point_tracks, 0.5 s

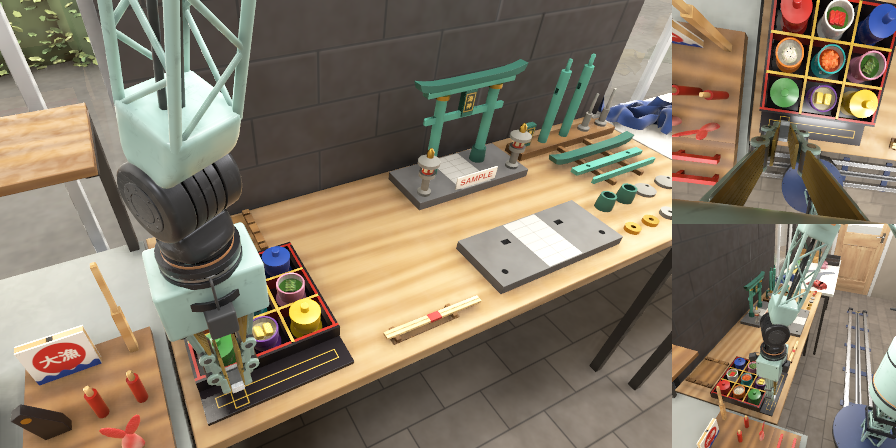R -150 215 656, -1 74 67, 90 -29 33, 17. Base. Camera 1468, 1 -75 -66
0: (218.5, 321.2, 0.576)
1: (219.6, 375.7, 0.650)
2: (244.4, 365.6, 0.662)
base: (0.000, 0.000, 0.000)

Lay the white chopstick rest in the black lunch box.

0: (220.9, 325.1, 0.583)
1: (223.7, 378.1, 0.657)
2: (243.3, 370.1, 0.667)
